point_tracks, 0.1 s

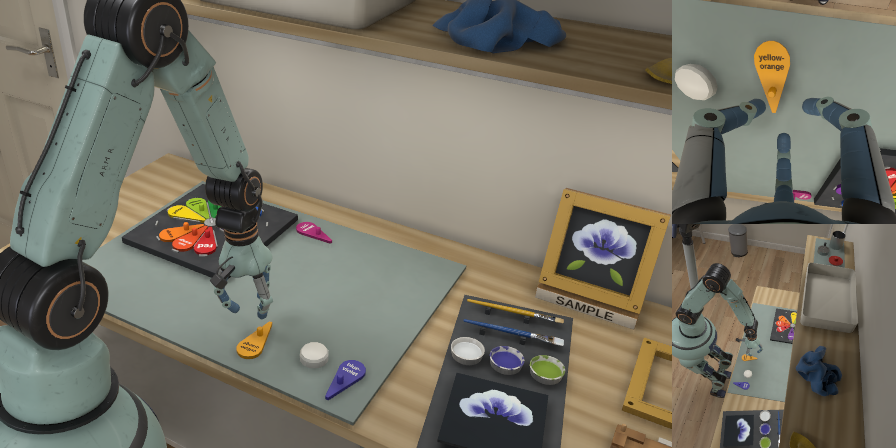R -157 149 1321, 6 84 53, -59 -40 70, 49, tips 0 -32 146, 28 16 147, -28 16 146. Base. Camera 912, 1 -84 -54
0: (243.4, 250.0, 1.257)
1: (261.1, 311.4, 1.297)
2: (242.5, 293.8, 1.345)
3: (0.000, -0.032, 0.146)
4: (0.028, 0.016, 0.147)
5: (-0.028, 0.016, 0.146)
base: (0.000, 0.000, 0.000)

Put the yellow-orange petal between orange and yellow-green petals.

0: (247.1, 259.6, 1.253)
1: (265.4, 321.7, 1.289)
2: (246.6, 304.6, 1.339)
5: (-0.028, 0.016, 0.147)
